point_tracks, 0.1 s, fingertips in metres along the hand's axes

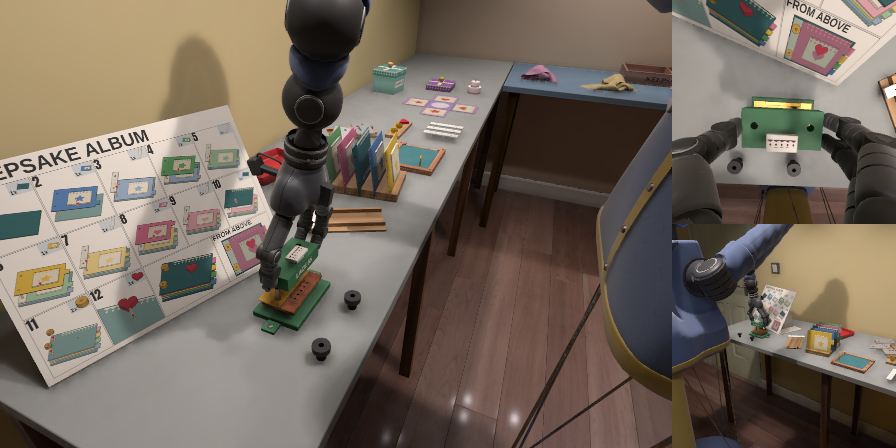R -73 51 689, -16 79 59, 43 -48 76, 99, tips 0 -63 177, 15 58 178, -15 58 178. Base. Camera 509, 1 -84 -54
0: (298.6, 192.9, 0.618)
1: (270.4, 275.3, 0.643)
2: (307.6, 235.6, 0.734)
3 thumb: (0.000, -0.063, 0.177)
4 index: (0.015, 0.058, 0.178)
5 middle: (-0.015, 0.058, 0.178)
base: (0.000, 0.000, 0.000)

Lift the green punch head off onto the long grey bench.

0: (298.3, 188.1, 0.614)
1: (272.8, 268.4, 0.645)
2: (305.4, 234.1, 0.724)
3 thumb: (0.000, -0.053, 0.177)
4 index: (0.015, 0.050, 0.178)
5 middle: (-0.015, 0.050, 0.178)
